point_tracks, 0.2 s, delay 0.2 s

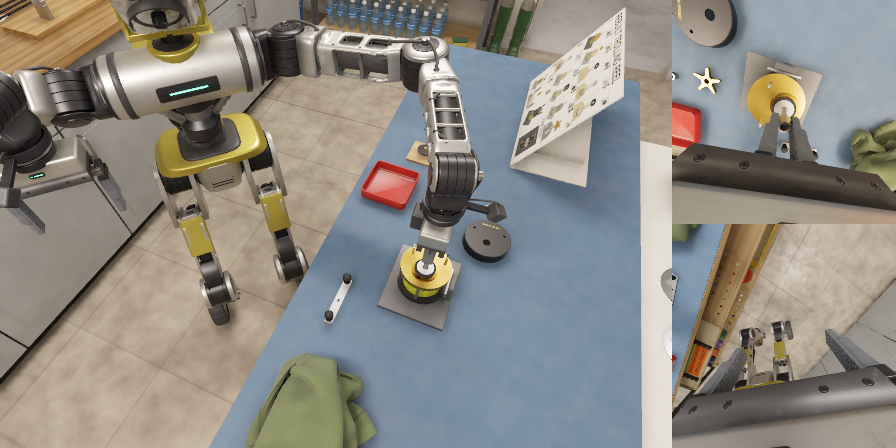R -398 -16 633, 2 61 80, -93 30 -21, 110. L 176 54 764, 2 61 80, -36 75 -56, 15. Base. Camera 793, -2 -61 -79
0: (31.0, 155.4, 0.538)
1: (121.9, 200.3, 0.646)
2: (33.0, 225.0, 0.620)
10: (440.5, 211.6, 0.668)
11: (426.7, 259.3, 0.754)
12: (431.0, 244.5, 0.773)
base: (0.000, 0.000, 0.000)

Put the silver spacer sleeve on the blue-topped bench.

0: (30.8, 155.0, 0.537)
1: (121.8, 200.0, 0.646)
2: (32.9, 224.8, 0.619)
10: (443.4, 194.5, 0.639)
11: (429.0, 245.2, 0.726)
12: (432.8, 232.1, 0.743)
